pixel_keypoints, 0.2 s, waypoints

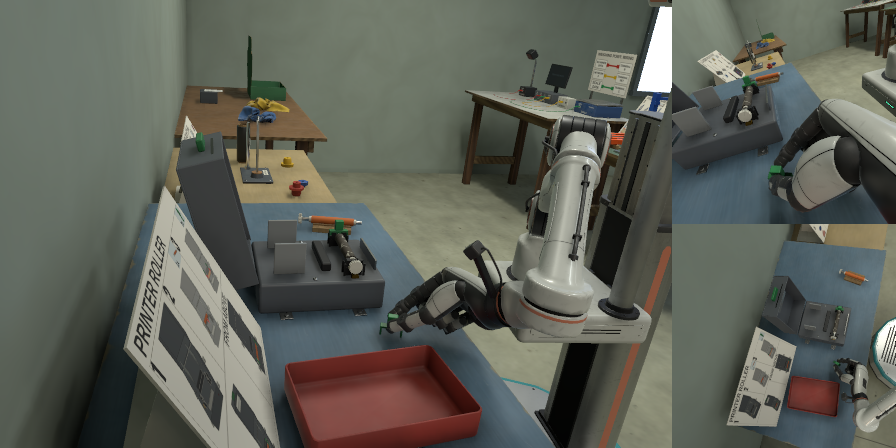R 109 166 938, -79 48 38, 22 -35 91, 2, tips 21 48 176, 25 80 179, 9 64 89, -14 61 79, -31 60 72. Camera 527, 7 -93 -37

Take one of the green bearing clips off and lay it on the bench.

R620596500559649491561631509t500486500i497516499m500498511r500497509l501497507
